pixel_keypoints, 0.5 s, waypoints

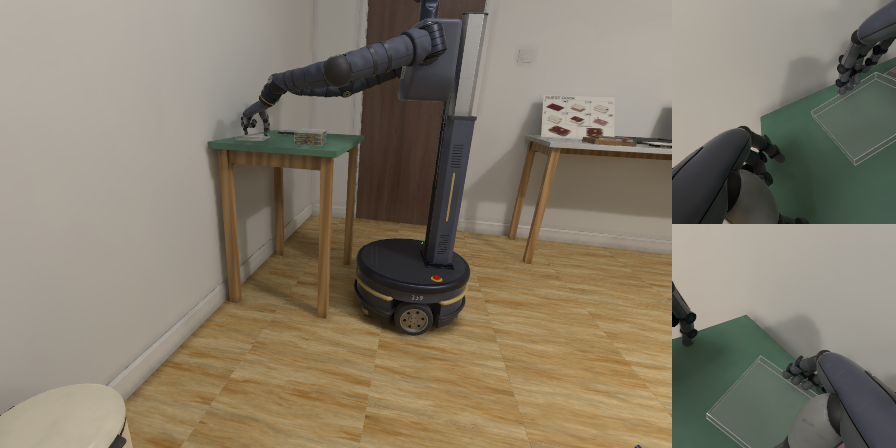R -360 -435 1544, -4 99 10, -99 -2 -16, 88, tips 15 -5 124, 21 98 125, 4 98 125, -13 99 122, -27 97 106. L -329 -376 1398, -4 85 53, 99 9 -7, 44, tips 15 -6 125, 15 -87 126, 6 -44 74, -10 -40 66, -21 -39 60. Base. Camera 956, 4 -94 -34

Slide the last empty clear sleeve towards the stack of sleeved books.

R420315500434356501407354499t500500500i503528488m500529494r497529489l495510494 L417317500425363500413361500t500500500i500500500m500500500r500500500l500500500 B500500500
